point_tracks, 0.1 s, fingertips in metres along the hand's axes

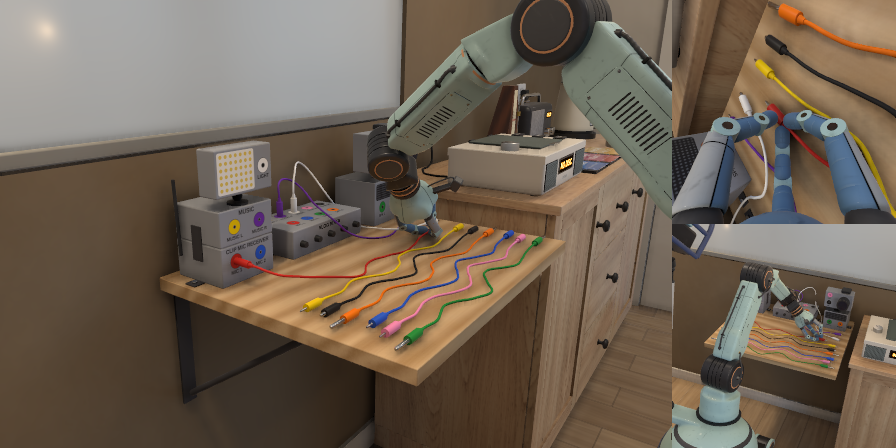R 193 11 1161, 41 54 74, -41 83 -38, 8, tips 0 -17 146, 9 3 143, -8 2 143. Base. Camera 348, 0 -96 -28
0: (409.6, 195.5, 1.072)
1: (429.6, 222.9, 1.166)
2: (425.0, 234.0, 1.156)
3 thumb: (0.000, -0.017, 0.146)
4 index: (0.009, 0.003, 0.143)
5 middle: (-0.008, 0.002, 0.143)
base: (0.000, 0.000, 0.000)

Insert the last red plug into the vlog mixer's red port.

0: (409.3, 187.1, 1.066)
1: (428.7, 216.8, 1.158)
2: (425.4, 224.8, 1.151)
4 index: (0.001, 0.001, 0.139)
5 middle: (0.000, 0.001, 0.139)
